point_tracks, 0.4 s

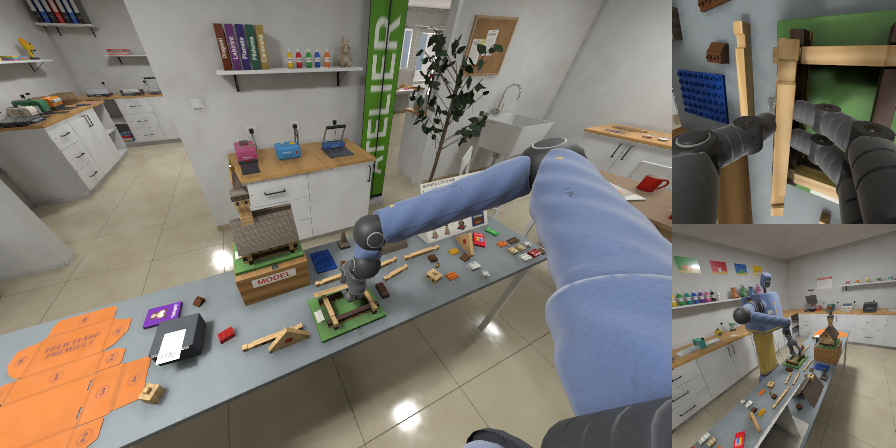R 41 228 828, -15 46 88, 30 86 -40, 10, tips 0 -17 176, 15 15 177, -15 15 177. Base. Camera 773, 0 -79 -61
0: (353.2, 276.5, 0.723)
1: (344.9, 280.7, 0.834)
2: (347.5, 288.5, 0.822)
3: (0.000, -0.017, 0.176)
4: (0.015, 0.015, 0.177)
5: (-0.015, 0.015, 0.177)
base: (0.000, 0.000, 0.000)

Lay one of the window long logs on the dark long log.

0: (350.8, 265.2, 0.744)
1: (346.4, 280.7, 0.837)
2: (348.5, 285.4, 0.825)
3: (0.000, 0.009, 0.162)
4: (0.015, -0.006, 0.168)
5: (-0.015, -0.006, 0.168)
